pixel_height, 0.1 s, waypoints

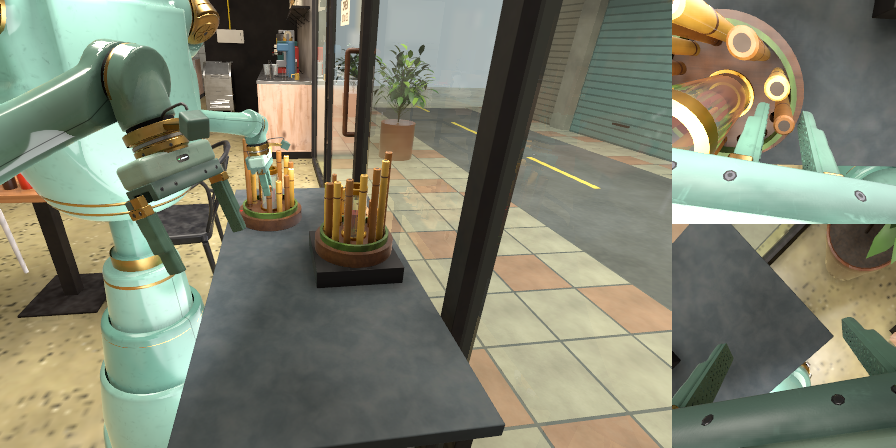R -158 234 419, 37 91 -15, -38 0 -93, 110. L -206 431 1121, 17 98 0, -3 0 -100, 30. Base. Camera 567, 1 44 90, 100 -3 0

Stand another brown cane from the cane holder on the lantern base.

R208240332 L267189136500500500494 B500500500
